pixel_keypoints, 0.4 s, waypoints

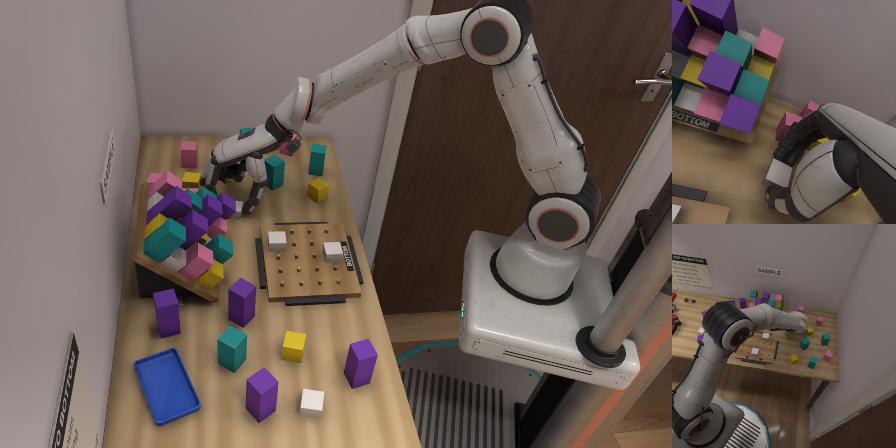R -229 -45 1327, -15 84 51, -99 -14 -6, 40, tips 21 36 176, 34 97 178, 9 97 178, -14 57 94, -31 55 85. Base. Camera 892, 12 -74 -66

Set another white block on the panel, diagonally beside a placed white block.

R401398501406472500389468501t500502500i500491500m500492500r500500500l500500500 B500500500
